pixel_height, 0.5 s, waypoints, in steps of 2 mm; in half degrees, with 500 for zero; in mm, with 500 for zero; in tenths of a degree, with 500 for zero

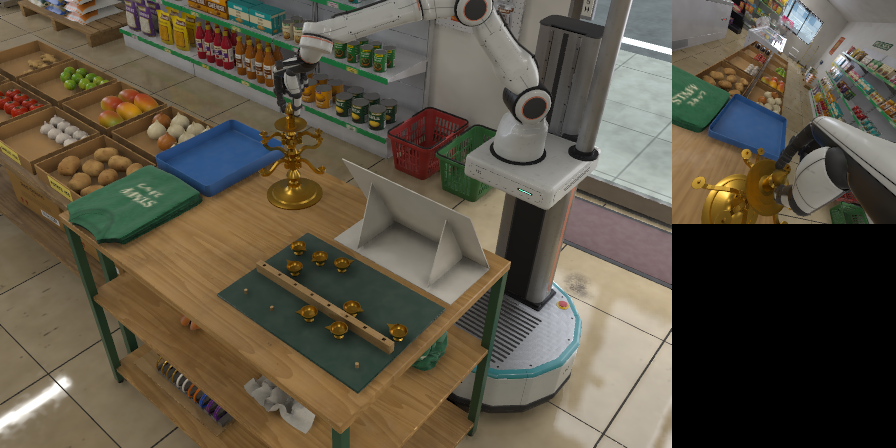R -149 909 1767, -1 100 0, -55 0 84, 10, tips 13 44 177, 30 87 179, 9 63 99, -14 58 88, -31 57 79. Base. Camera 2041, -1 61 79, 100 1 0

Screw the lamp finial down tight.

R289108566500500500507t509494500i492506499m500500500r500500500l501501500 B500500500
